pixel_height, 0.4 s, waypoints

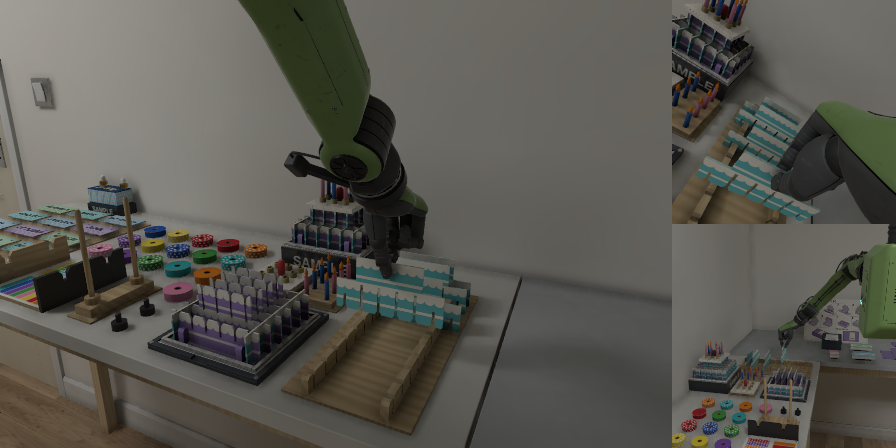R 71 240 586, 4 100 9, 53 -9 84, 0, tips 15 40 124, 17 53 126, 7 43 67, -10 41 59. Base. Camera 367, 0 29 96, 100 0 0

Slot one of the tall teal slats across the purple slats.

R388251149500501499500t501507498i501494498m500500500r500500500 B500500500
